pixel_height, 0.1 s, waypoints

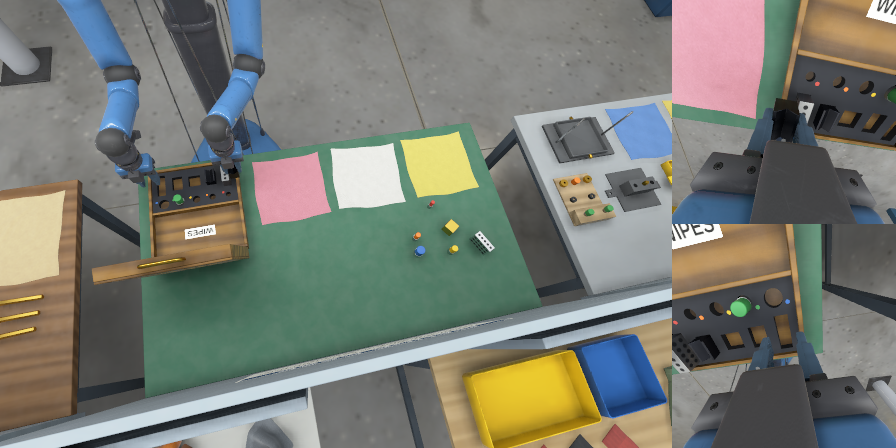R -529 1055 513, 0 100 0, -98 0 -21, 35. L -271 1055 570, 0 100 0, -98 0 -21, 32. Base. Camera 1166, 7 94 34, 100 -7 0

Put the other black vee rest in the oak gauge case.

R123186112501499501500 L207169112500500500469 B500500500
